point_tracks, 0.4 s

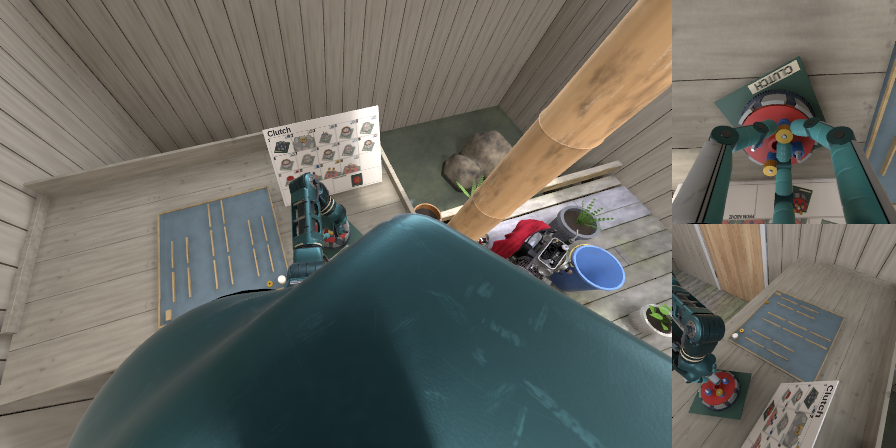R -16 26 876, 0 46 89, -97 -23 12, 20, tips 0 -19 152, 16 9 152, -16 9 153. Base. Head -53 63. Camera 885, 0 -46 -89
0: (329.8, 213.3, 0.769)
1: (335.9, 231.8, 0.874)
2: (324.7, 229.1, 0.878)
3: (0.000, -0.019, 0.152)
4: (0.016, 0.009, 0.152)
5: (-0.016, 0.009, 0.153)
base: (0.000, 0.000, 0.000)
head: (-0.918, 1.097)

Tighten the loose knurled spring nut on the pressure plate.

0: (329.4, 213.4, 0.769)
1: (335.4, 227.7, 0.880)
2: (324.5, 233.5, 0.870)
3: (0.000, -0.020, 0.152)
4: (0.017, 0.010, 0.152)
5: (-0.017, 0.009, 0.153)
head: (-0.916, 1.097)
